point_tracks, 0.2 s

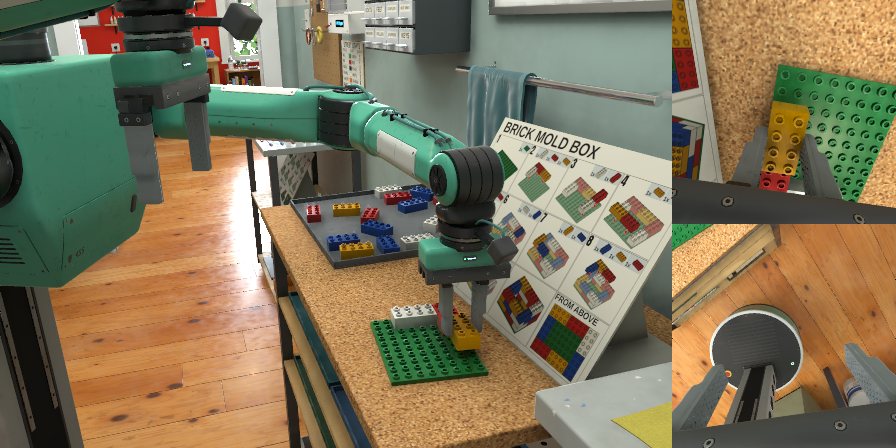R -160 -51 601, 5 94 34, -18 34 -92, 110. L 172 136 813, 4 94 34, -99 8 -9, 30. Base. Camera 451, -5 -94 -33
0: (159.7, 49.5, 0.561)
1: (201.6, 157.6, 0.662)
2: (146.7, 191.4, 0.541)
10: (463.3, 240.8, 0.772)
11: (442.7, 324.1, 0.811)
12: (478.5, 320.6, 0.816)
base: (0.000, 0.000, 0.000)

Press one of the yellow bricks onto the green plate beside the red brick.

0: (159.6, 49.4, 0.561)
1: (201.4, 157.6, 0.661)
2: (146.4, 191.3, 0.541)
10: (462.8, 247.4, 0.778)
11: (453.2, 328.9, 0.818)
12: (467.4, 327.5, 0.819)
